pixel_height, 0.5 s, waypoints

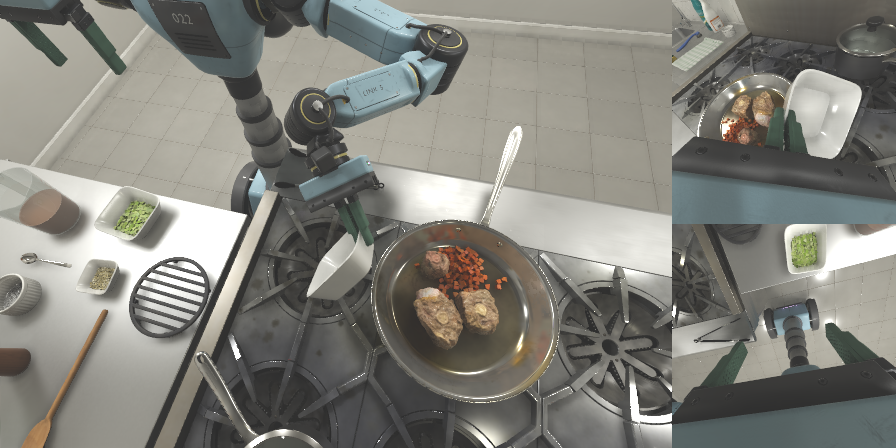R -430 297 451, 0 100 0, -96 0 27, 110. L 7 458 191, 37 51 -78, -90 39 -18, 4. Camera 666, -7 90 43, 100 8 0

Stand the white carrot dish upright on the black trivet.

R084059369 L266260175539507555497
